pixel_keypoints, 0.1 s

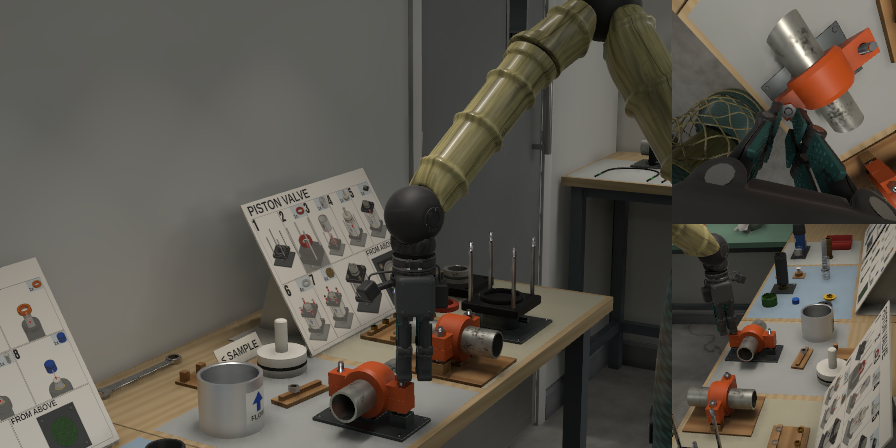R 116 212 1620, 1 97 23, -1 -23 97, 16. Camera 683, -2 -97 -23

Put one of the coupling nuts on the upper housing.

R574598495572716500577709490
